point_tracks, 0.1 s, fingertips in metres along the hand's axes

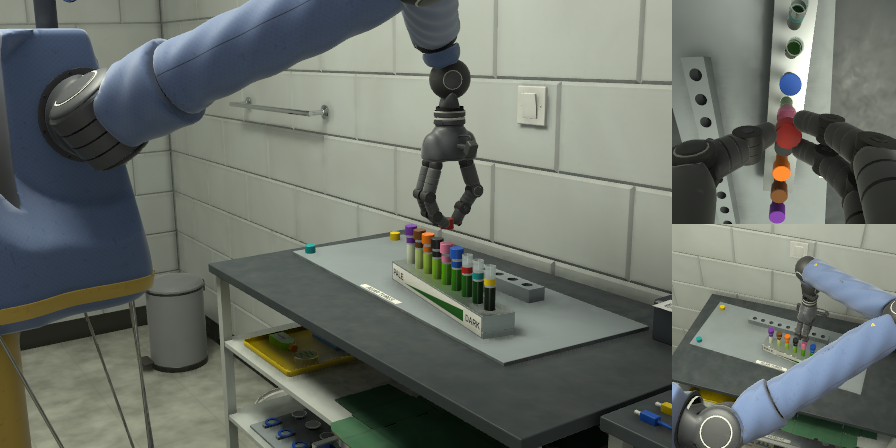R 220 -15 1555, 3 97 23, -93 10 -34, 13, tips 0 -18 175, 15 18 177, -15 18 178. Camera 523, -3 -97 -22
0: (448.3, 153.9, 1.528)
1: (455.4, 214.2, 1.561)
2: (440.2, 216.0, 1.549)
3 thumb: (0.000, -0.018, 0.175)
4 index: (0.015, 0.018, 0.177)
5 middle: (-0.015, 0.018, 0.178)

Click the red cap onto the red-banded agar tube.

0: (459.8, 158.6, 1.483)
1: (464.1, 221.2, 1.512)
2: (454.7, 222.2, 1.505)
3 thumb: (0.000, 0.000, 0.168)
4 index: (0.015, 0.005, 0.172)
5 middle: (-0.015, 0.003, 0.171)
